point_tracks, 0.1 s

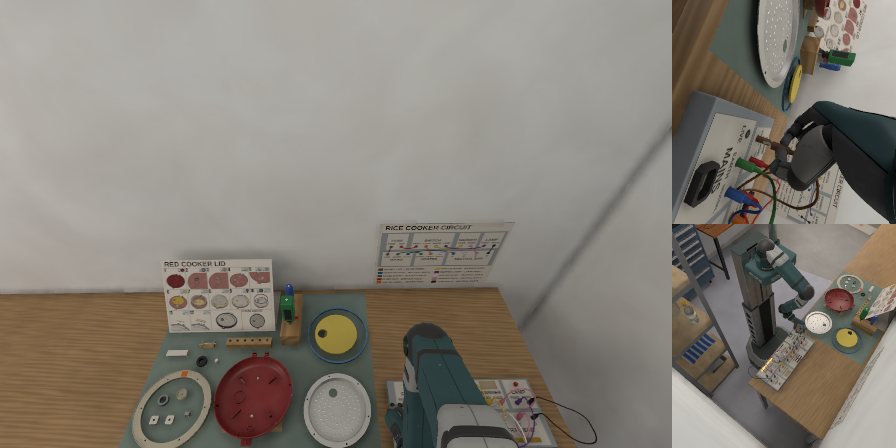R 220 578 960, 58 3 82, -72 -46 52, 1, tips 18 34 107, 19 55 108, 7 46 62. Base. Camera 1150, 0 -75 -66
0: (389.5, 429.9, 0.862)
1: (409.2, 412.7, 0.954)
2: (403.6, 407.4, 0.965)
3: (0.018, 0.034, 0.107)
4: (0.019, 0.055, 0.108)
5: (0.007, 0.046, 0.062)
base: (0.000, 0.000, 0.000)

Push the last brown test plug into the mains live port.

0: (388.7, 431.6, 0.867)
1: (408.4, 413.2, 0.959)
2: (403.0, 408.2, 0.969)
3: (0.019, 0.044, 0.102)
4: (0.021, 0.045, 0.102)
